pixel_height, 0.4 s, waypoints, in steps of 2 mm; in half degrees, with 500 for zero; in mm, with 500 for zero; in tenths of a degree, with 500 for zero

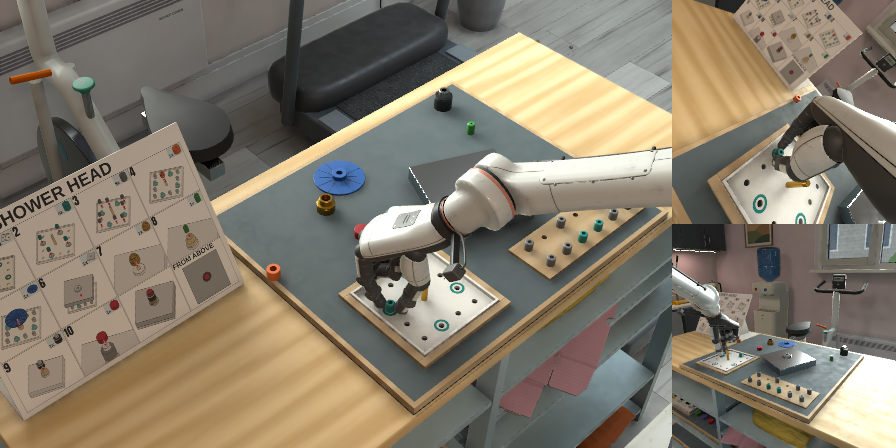R 85 1105 978, 1 100 1, -92 1 39, 4, tips 21 48 176, 23 82 178, 9 64 89, -15 61 80, -32 60 72. Base. Camera 2008, 0 69 72, 100 0 0

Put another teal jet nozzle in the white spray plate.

R390296455500500500503t500498500i499503500m500499506r500500505l501498504 B500500500
